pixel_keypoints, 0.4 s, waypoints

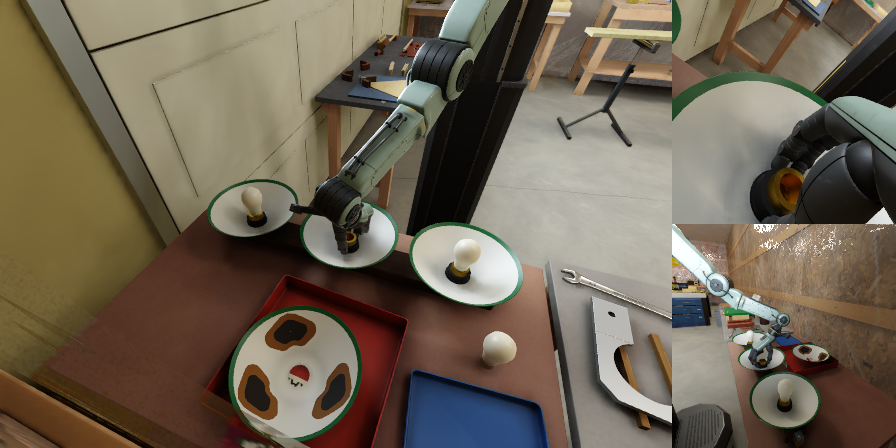R 31 43 809, 0 73 69, 38 -64 67, 45, tips 16 24 148, 31 86 150, 8 89 150, -14 52 67. Base. Camera 1460, -1 -73 -69

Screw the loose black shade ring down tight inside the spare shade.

R512471500505536497516510503t500497500i500503500m500503500r500500500
